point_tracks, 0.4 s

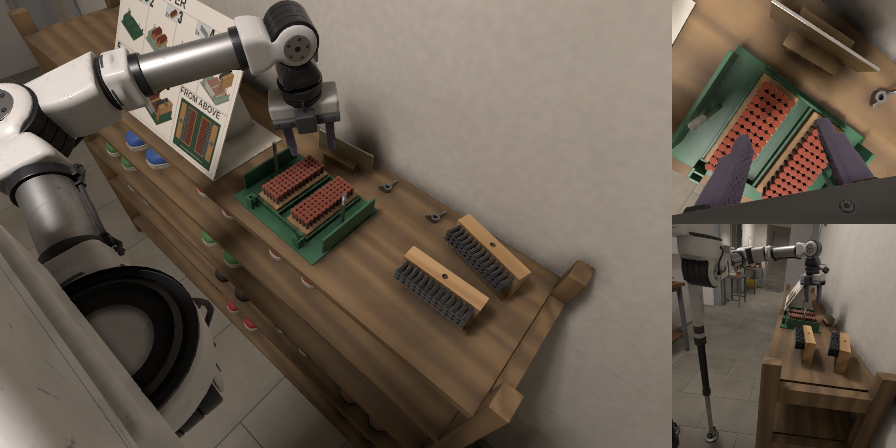R -44 -145 721, 8 51 86, 99 -13 -1, 58. Base. Camera 595, 4 -62 -79
0: (301.4, 93.4, 0.618)
1: (290.5, 147.5, 0.722)
2: (332.2, 141.7, 0.721)
base: (0.000, 0.000, 0.000)

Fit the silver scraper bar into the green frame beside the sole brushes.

0: (341.1, 84.9, 0.665)
1: (325.1, 148.5, 0.744)
2: (353.1, 129.8, 0.778)
